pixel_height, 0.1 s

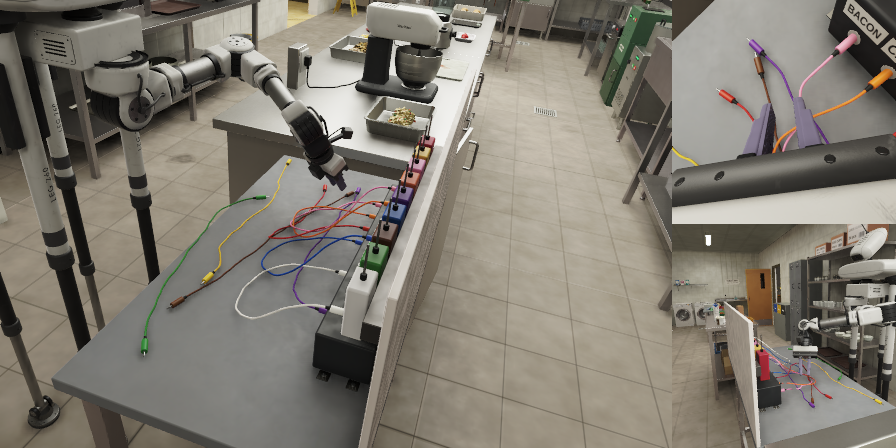R 60 629 1169, 41 83 39, 68 1 -73, 23. Base. Camera 717, 5 55 84, 100 -9 0

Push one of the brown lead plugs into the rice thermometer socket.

R340181065500491500500 B500500500
